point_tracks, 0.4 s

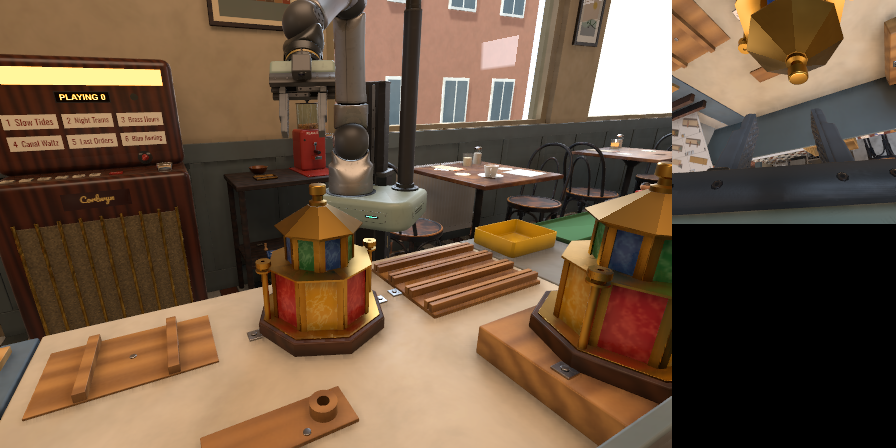R -54 -159 583, 3 95 -30, 100 -3 2, 50. Base. Camera 362, -2 -95 -32
0: (302.2, 68.6, 0.619)
1: (281.4, 128.1, 0.582)
2: (323.4, 127.2, 0.583)
base: (0.000, 0.000, 0.000)

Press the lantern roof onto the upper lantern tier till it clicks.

done
